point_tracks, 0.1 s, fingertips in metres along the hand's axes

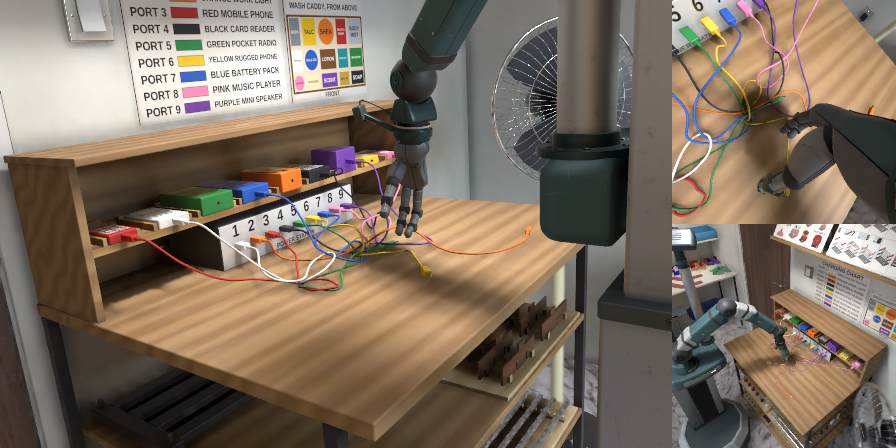R 102 -7 1026, -30 93 -22, 44 34 83, 77, tips 15 2 125, 23 93 126, 6 96 126. Base. Camera 1117, -8 -96 -25
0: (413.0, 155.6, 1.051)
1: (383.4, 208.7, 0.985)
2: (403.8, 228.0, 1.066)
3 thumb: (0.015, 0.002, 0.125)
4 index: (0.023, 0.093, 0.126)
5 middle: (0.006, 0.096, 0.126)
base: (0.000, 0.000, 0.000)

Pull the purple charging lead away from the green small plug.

0: (415.6, 155.5, 1.059)
1: (394.9, 213.0, 1.000)
2: (404.2, 225.4, 1.073)
3 thumb: (0.015, 0.012, 0.125)
4 index: (0.023, 0.083, 0.126)
5 middle: (0.006, 0.084, 0.126)
